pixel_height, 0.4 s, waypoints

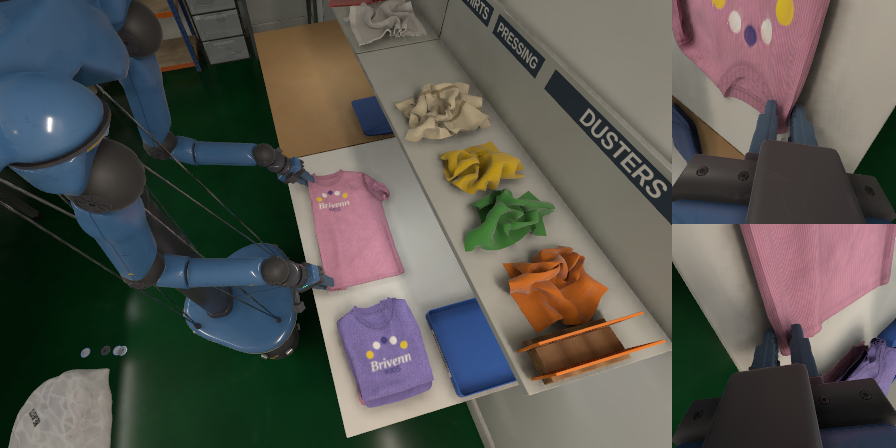R -58 979 364, 58 80 13, 79 -60 15, 18. L -135 979 781, 59 80 13, -78 60 -15, 18. Base. Camera 1002, -3 86 51, 100 3 0

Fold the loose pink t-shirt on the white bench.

R320280055500500500503 L302175054500500500500 B500500500
